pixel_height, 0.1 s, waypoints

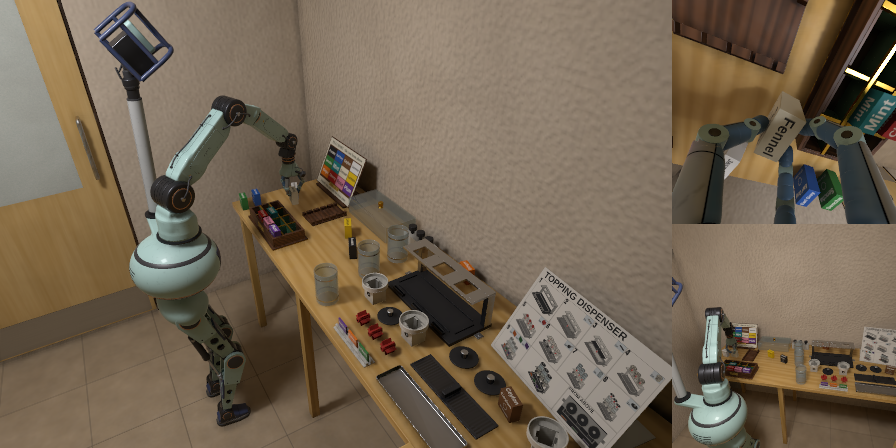R -255 1018 1955, -1 100 0, -95 -1 -30, 34, tips 0 -28 146, 19 13 145, -19 14 145. Base. Camera 1130, -2 53 85, 100 5 0

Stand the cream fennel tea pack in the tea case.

R291188127499521501484t500510497i495494497m505495498 B500500500
